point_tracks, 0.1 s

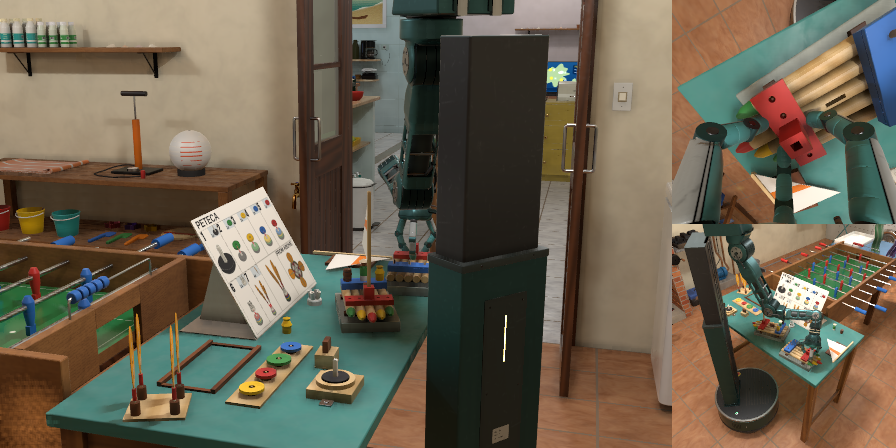R 220 76 2229, 0 98 18, -95 5 -30, 45, tips 0 -29 151, 33 19 153, -22 13 151. Base. Camera 668, -1 -97 -23
0: (414.5, 207.9, 2.207)
1: (424.4, 249.5, 2.238)
2: (402.9, 251.0, 2.219)
3: (0.000, -0.029, 0.151)
4: (0.033, 0.019, 0.153)
5: (-0.022, 0.013, 0.151)
base: (0.000, 0.000, 0.000)

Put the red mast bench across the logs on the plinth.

0: (414.4, 208.8, 2.207)
1: (422.0, 250.5, 2.237)
2: (405.4, 251.7, 2.222)
3: (0.000, -0.023, 0.149)
4: (0.015, 0.009, 0.147)
5: (-0.014, 0.009, 0.148)
